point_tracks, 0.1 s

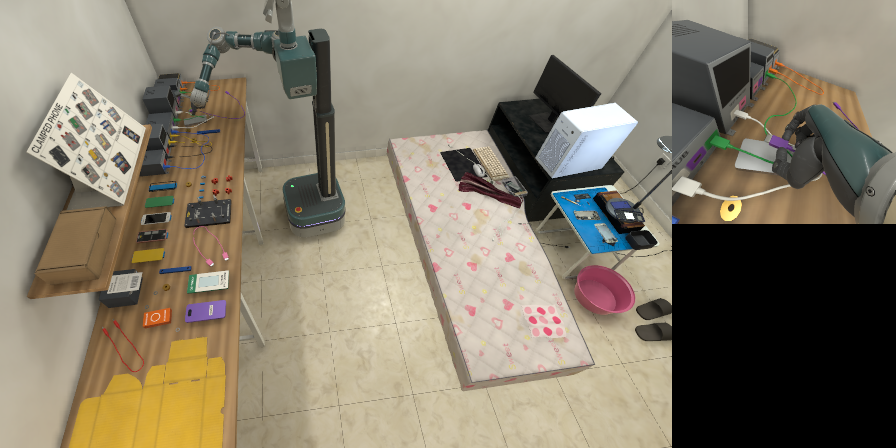R -793 -627 2031, -39 52 76, -9 -84 53, 4, tips 19 33 106, 19 59 109, 7 45 63, -10 43 55, -22 42 50. Base. Camera 1305, -1 -60 -80
0: (195.5, 94.0, 1.940)
1: (193.0, 112.4, 2.025)
2: (193.5, 109.5, 2.038)
3: (0.019, 0.033, 0.106)
4: (0.019, 0.059, 0.109)
5: (0.007, 0.045, 0.063)
6: (-0.010, 0.043, 0.055)
7: (-0.022, 0.042, 0.050)
base: (0.000, 0.000, 0.000)

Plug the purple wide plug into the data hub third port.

0: (189.1, 101.4, 1.936)
1: (186.7, 119.4, 2.020)
2: (187.1, 117.0, 2.031)
3: (0.020, 0.048, 0.098)
4: (0.021, 0.044, 0.099)
5: (0.007, 0.045, 0.062)
6: (-0.010, 0.043, 0.056)
7: (-0.021, 0.042, 0.051)
